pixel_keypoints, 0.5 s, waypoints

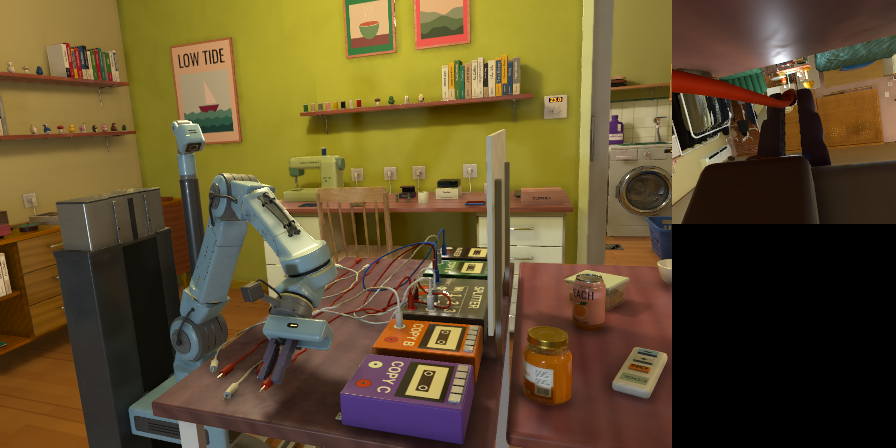R -100 221 733, -28 78 -57, 90 0 -43, 11. Base. Camera 392, -7 -98 -19

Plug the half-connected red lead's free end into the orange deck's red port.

R470507472462621537471622538 B500500500
